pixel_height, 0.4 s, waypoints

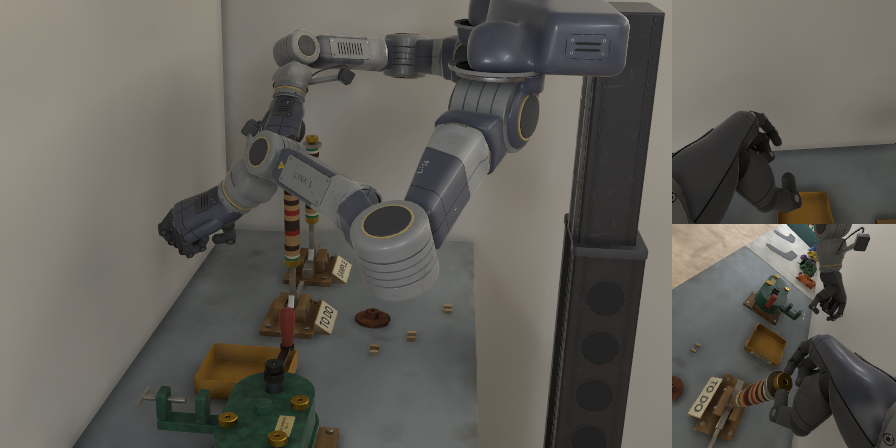R -79 490 1604, 1 100 0, -21 0 -98, 10, tips 17 29 106, 18 64 107, 6 44 67, -10 40 59, -21 40 54. L -210 529 1350, -8 86 50, 99 0 15, 24, tips 16 -19 106, 17 -74 108, 7 -43 74, -10 -40 66, -21 -39 59. Base. Camera 782, 0 34 94, 100 -1 0

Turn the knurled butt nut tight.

R290174291501580501490t501505497i501494498m500500496r500501498l500501497 L198244253500500500501t500500500i500499500m500500500r500499499l500500500 B500500500
